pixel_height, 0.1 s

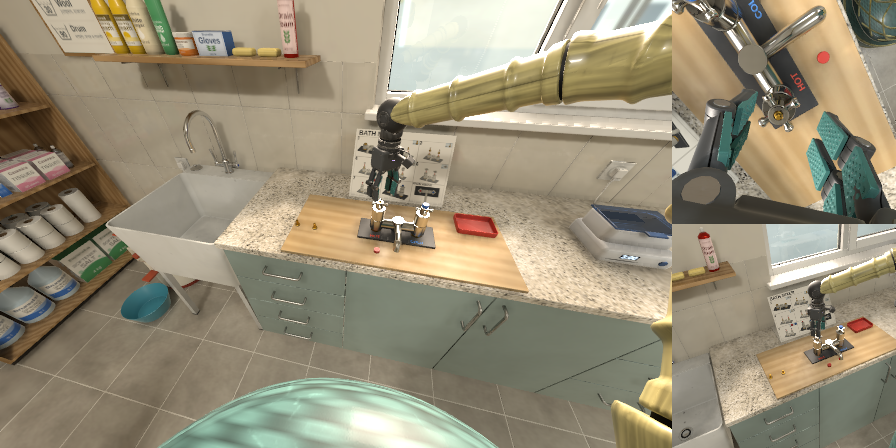R 152 411 626, 1 100 -2, -88 0 -48, 62. Base. Camera 612, 0 67 75, 100 0 0

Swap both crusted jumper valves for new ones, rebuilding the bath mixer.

R381192187501492500500 B500500500
